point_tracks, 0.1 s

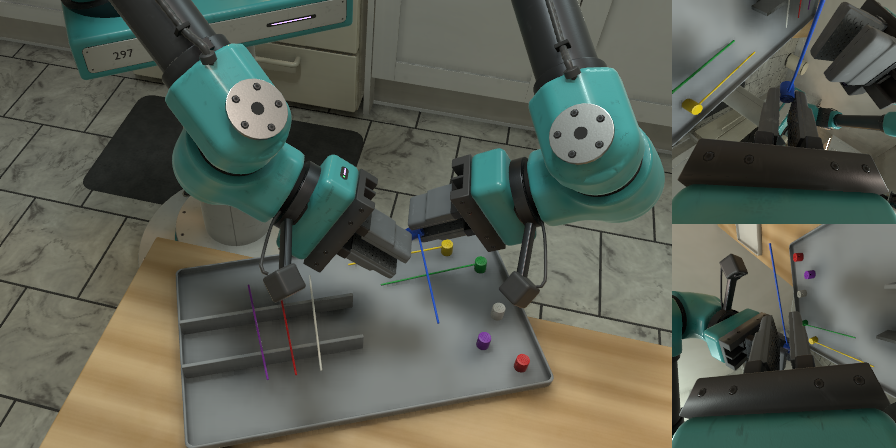R 55 27 675, 84 49 24, -53 65 55, 14. L 95 -6 725, -84 22 50, -53 -56 -64, 13. Camera 659, 0 -65 -76
0: (286.0, 189.3, 0.646)
1: (400.8, 239.1, 0.666)
2: (380.9, 260.7, 0.684)
10: (536.7, 189.2, 0.665)
11: (417.7, 207.9, 0.715)
12: (431.6, 225.5, 0.736)

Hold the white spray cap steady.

0: (276.0, 183.4, 0.638)
1: (387.3, 240.0, 0.665)
2: (365.4, 260.4, 0.683)
10: (534.5, 193.5, 0.657)
11: (422.6, 214.8, 0.723)
12: (432.2, 226.3, 0.734)
